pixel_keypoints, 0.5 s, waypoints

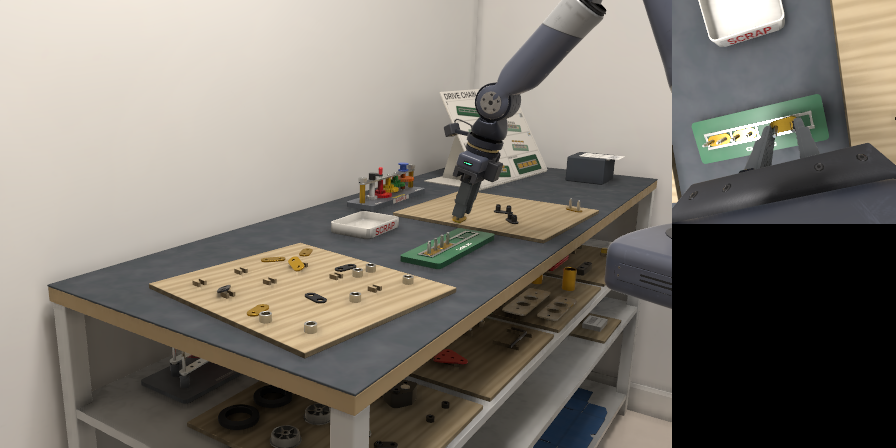R 254 -30 1346, -22 89 39, 54 -22 81, 31. Base. Camera 381, 1 -97 -25

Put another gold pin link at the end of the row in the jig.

R641417482620501493625498474 B500500500
